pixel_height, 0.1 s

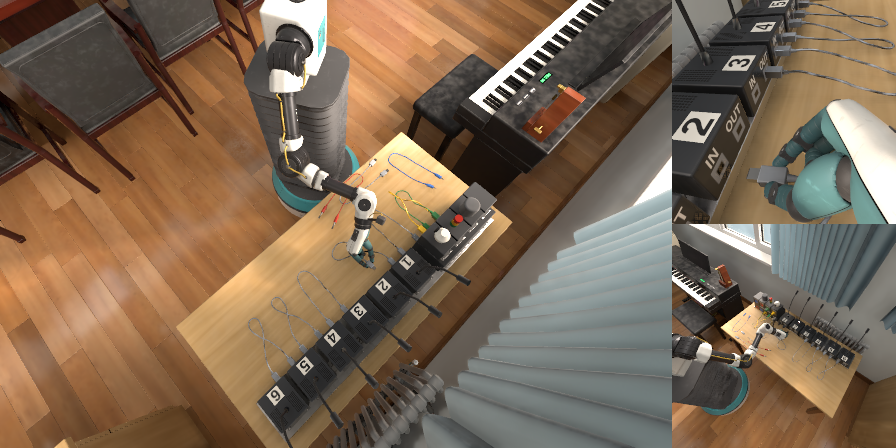R 115 1143 273, 45 72 -53, -77 1 -64, 5, tips 15 32 125, 17 58 126, 6 45 62, -10 43 56, -22 42 51. Base. Camera 1199, 0 94 35, 100 0 0

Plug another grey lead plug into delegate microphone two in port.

R371267050499502500495t503529489i504472487m500500500r500500500l500500500
